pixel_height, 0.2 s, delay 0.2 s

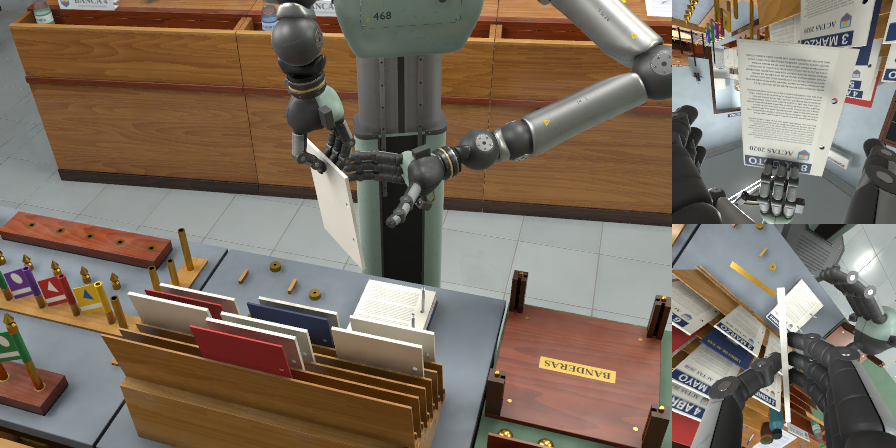R -62 724 1079, 11 99 5, 86 -12 50, 1, tips 0 -9 143, 23 10 146, 0 10 146, -23 9 146. L 5 820 1114, -92 10 -39, 39 1 -92, 126, tips 0 93 134, 23 -91 136, 0 -91 136, -23 -91 136. Base. Camera 1165, -4 62 78, 100 6 0

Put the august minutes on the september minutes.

R340160434503508496499t500513494i500491496m500492496r500489494 L365193345500500500500t500500499i500501501m500500500r500501501 B500500500
